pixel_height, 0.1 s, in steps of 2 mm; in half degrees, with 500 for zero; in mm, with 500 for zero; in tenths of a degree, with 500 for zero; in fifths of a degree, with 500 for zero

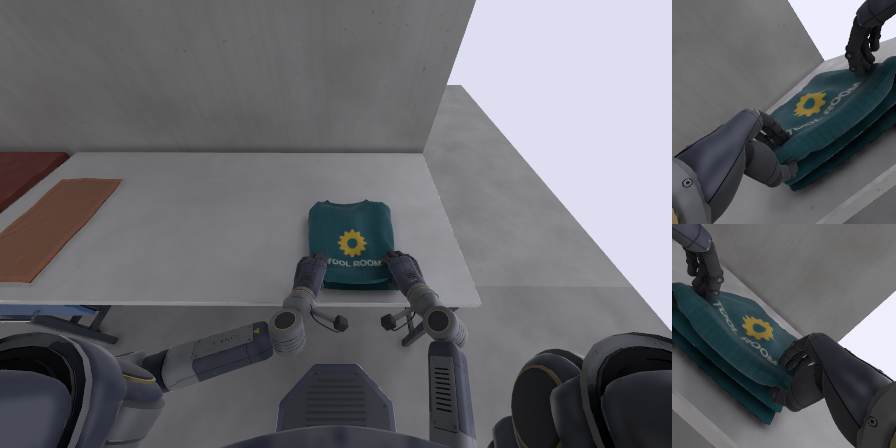R 155 611 303, -12 88 46, -23 -47 85, 37, tips 15 21 124, 21 73 125, 4 73 126, -12 73 121, -28 76 109. L -41 612 298, 10 88 46, -18 47 -86, 36, tips 15 -23 124, 21 -75 125, 4 -74 125, -13 -72 122, -28 -73 109. Base. Head 0 52. Camera 1483, 0 78 62, 100 0 0

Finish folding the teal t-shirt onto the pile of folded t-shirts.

R387271436500500500499t500501500i500500500m500500500r500500500l500500500 L321272436500500500480t501484497i500506499m500504499r500502500l500502500 B500500500 E499500
